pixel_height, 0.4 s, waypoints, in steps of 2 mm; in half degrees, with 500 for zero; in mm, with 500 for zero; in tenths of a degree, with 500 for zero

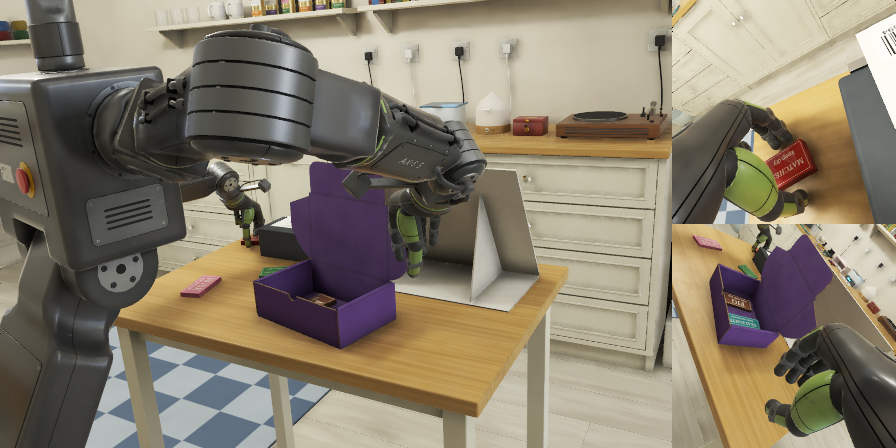R 75 313 834, -3 98 21, -17 -22 96, 26, tips 15 26 124, 21 67 126, 3 67 125, -12 68 121, -28 70 110. L -263 520 1636, 1 100 2, -25 3 -97, 53, tips 15 -12 124, 24 -79 125, 6 -80 125, -10 -40 66, -22 -39 60. Base. Camera 1335, -2 29 96, 100 8 0

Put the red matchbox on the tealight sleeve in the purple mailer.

R407259511t500501500i501500500m500500500 L253237407500499500487t501496500i500508500m500508500r500500500l500500500 B500500500
